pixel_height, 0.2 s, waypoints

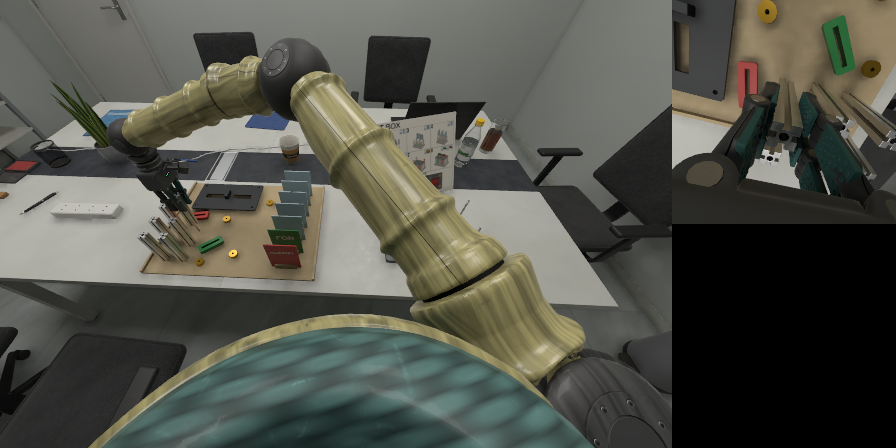R -500 557 537, 1 100 0, -6 0 -100, 21. Base. Head -15 51. Camera 709, 0 78 63, 100 0 0

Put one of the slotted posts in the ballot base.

R173194186500500500479 B500500500 E500500
